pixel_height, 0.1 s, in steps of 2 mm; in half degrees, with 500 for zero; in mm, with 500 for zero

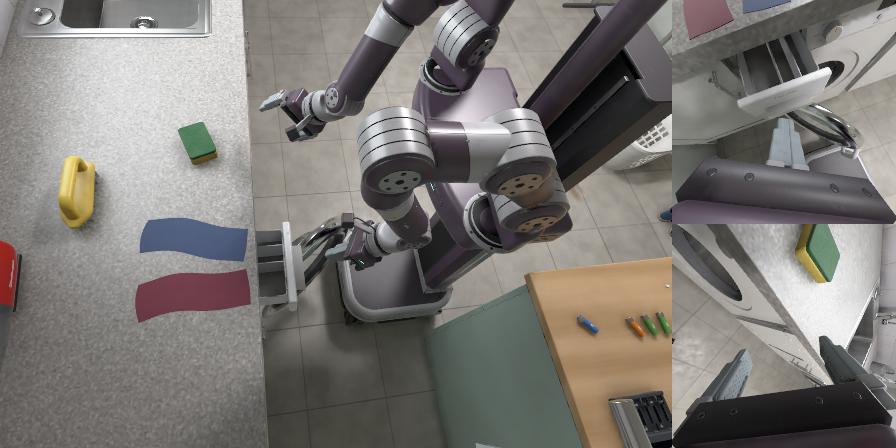R -53 744 611, -60 74 31, -69 -67 27, 94. L 83 820 300, -61 80 2, 33 22 92, 0. Camera 1717, 10 90 42, 99 -11 0

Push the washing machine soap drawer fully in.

R283125484508494504500 L327247448497503503500
